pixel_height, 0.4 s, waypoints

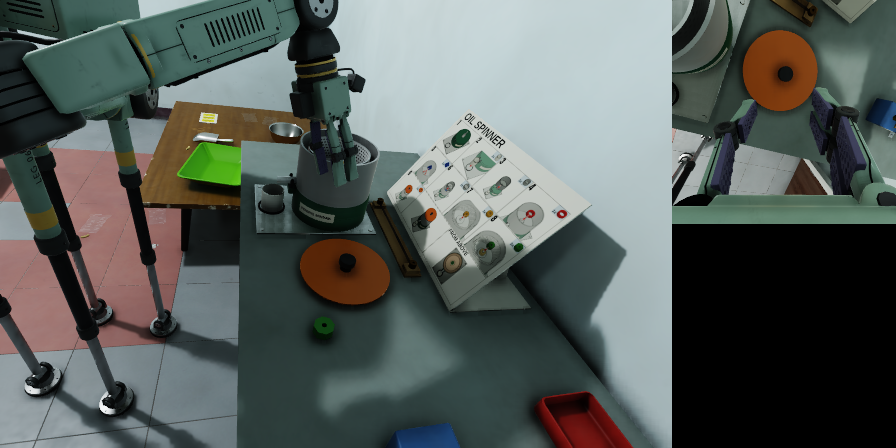R 45 288 544, 31 94 -11, 56 -28 -78, 58. Base. Camera 505, 10 59 80, 98 -17 0

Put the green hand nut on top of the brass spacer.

R334251148483452516500 B500500500
